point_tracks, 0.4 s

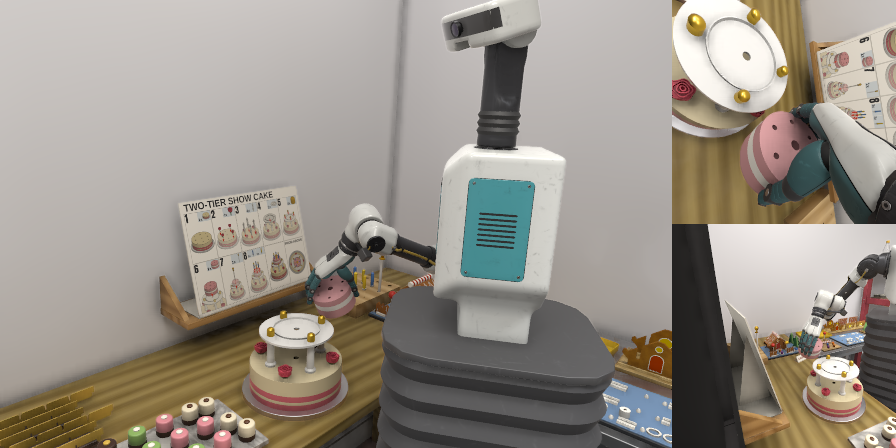R -4 186 1296, 13 86 50, -99 16 -1, 96, tips 16 -8 123, 21 112 120, 4 105 125, -12 102 122, -28 101 104. Base. Camera 691, 4 -97 -25
0: (327.0, 256.7, 1.237)
1: (355.7, 291.5, 1.297)
2: (311.3, 298.6, 1.296)
3: (0.016, -0.008, 0.123)
4: (0.021, 0.112, 0.120)
5: (0.004, 0.105, 0.125)
6: (-0.012, 0.102, 0.122)
7: (-0.028, 0.101, 0.104)
base: (0.000, 0.000, 0.000)

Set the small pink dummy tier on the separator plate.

0: (308.0, 235.6, 1.205)
1: (333.7, 272.6, 1.271)
2: (293.6, 284.1, 1.241)
3: (0.013, 0.010, 0.126)
4: (0.020, 0.093, 0.126)
5: (0.004, 0.090, 0.126)
6: (-0.012, 0.099, 0.122)
7: (-0.028, 0.103, 0.104)
